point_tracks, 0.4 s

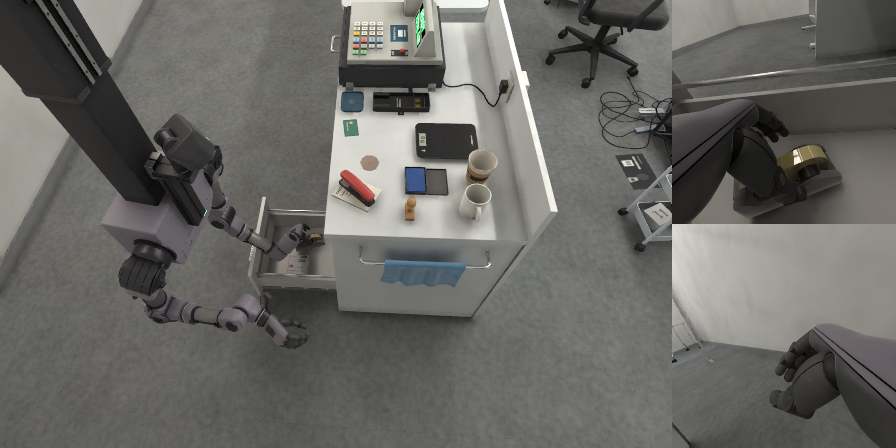R -109 377 1434, 86 14 48, 27 68 -68, 20, tips 15 29 124, 22 64 125, 5 64 126, -12 65 122, -32 66 110. L -135 62 2013, 46 36 81, 26 82 -51, 70, tips 15 -7 126, 25 -91 126, 5 -93 125, -15 -94 122, -38 -93 108. Base. Camera 1888, -4 -52 -85
0: (271.7, 329.9, 1.376)
1: (302.6, 325.6, 1.448)
2: (305.1, 335.4, 1.421)
3: (0.015, 0.029, 0.124)
4: (0.022, 0.064, 0.125)
5: (0.005, 0.064, 0.126)
6: (-0.012, 0.065, 0.122)
7: (-0.032, 0.066, 0.110)
10: (294.4, 226.9, 1.916)
11: (309.7, 243.2, 1.990)
12: (305.5, 228.0, 2.036)
13: (0.015, -0.007, 0.126)
14: (0.025, -0.091, 0.126)
15: (0.005, -0.093, 0.125)
16: (-0.015, -0.094, 0.122)
17: (-0.038, -0.093, 0.108)
base: (0.000, 0.000, 0.000)

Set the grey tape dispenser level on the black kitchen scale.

0: (271.8, 329.8, 1.376)
1: (302.7, 325.4, 1.448)
2: (305.2, 335.3, 1.421)
5: (0.005, 0.064, 0.125)
10: (295.5, 231.1, 1.949)
11: (310.5, 247.7, 2.021)
12: (306.1, 231.5, 2.071)
13: (0.015, 0.000, 0.124)
14: (0.025, -0.094, 0.126)
15: (0.005, -0.092, 0.125)
16: (-0.015, -0.092, 0.122)
17: (-0.038, -0.091, 0.109)
